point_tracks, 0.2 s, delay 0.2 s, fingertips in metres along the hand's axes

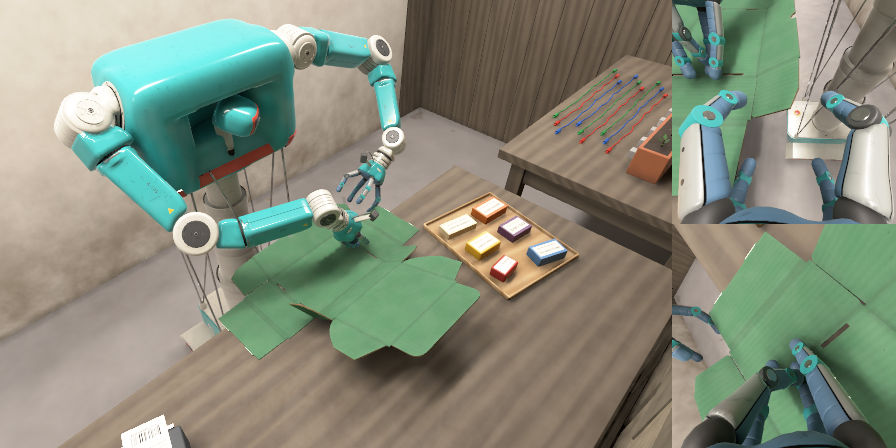R 66 34 1247, 46 33 83, -59 81 0, 0, tips 0 18 111, 18 0 131, 0 19 129, -18 0 130. L 56 -74 1369, -56 83 -3, -80 -55 -22, 99, tips 0 56 123, 56 0 123, 0 -57 123, -56 0 123. Base. Camera 1676, -2 -74 -67
0: (339.3, 220.9, 1.148)
1: (361.0, 232.6, 1.247)
2: (356.8, 238.5, 1.247)
3 thumb: (0.000, 0.018, 0.111)
4 index: (0.018, 0.000, 0.131)
5 middle: (0.000, 0.019, 0.129)
6 ring: (-0.018, 0.000, 0.130)
10: (376.0, 165.7, 1.372)
11: (337.8, 187.2, 1.356)
12: (369.3, 209.6, 1.382)
13 thumb: (0.000, 0.056, 0.123)
14 index: (0.056, 0.000, 0.123)
15 middle: (0.000, -0.057, 0.123)
16 ring: (-0.056, 0.000, 0.123)
base: (0.000, 0.000, 0.000)

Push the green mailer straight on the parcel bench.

0: (317.1, 219.2, 1.102)
1: (343.7, 230.8, 1.198)
2: (339.8, 237.3, 1.198)
3 thumb: (0.000, 0.019, 0.110)
5 middle: (0.000, 0.022, 0.129)
6 ring: (-0.018, 0.000, 0.131)
10: (384.9, 160.2, 1.324)
11: (345.4, 182.5, 1.308)
12: (377.9, 205.7, 1.333)
15 middle: (0.000, -0.056, 0.123)
16 ring: (-0.056, 0.000, 0.124)
